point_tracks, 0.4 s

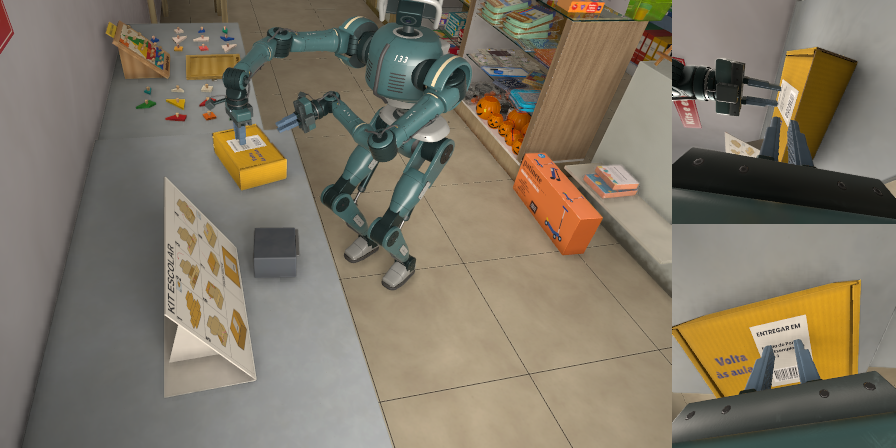R -317 -283 1631, -6 75 66, -50 -60 63, 28. L -190 -333 1686, -85 46 -26, 14 66 74, 12. Base. Camera 972, 7 -75 -65
0: (236.6, 104.5, 1.551)
1: (242.1, 141.0, 1.615)
2: (236.7, 133.9, 1.646)
10: (309.7, 111.4, 1.717)
11: (280.5, 129.3, 1.698)
12: (278.5, 121.8, 1.674)
base: (0.000, 0.000, 0.000)

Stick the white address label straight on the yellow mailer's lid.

0: (242.8, 107.8, 1.570)
1: (248.0, 143.7, 1.634)
2: (242.5, 136.6, 1.665)
10: (309.6, 111.7, 1.717)
11: (280.4, 129.6, 1.698)
12: (278.4, 122.1, 1.674)
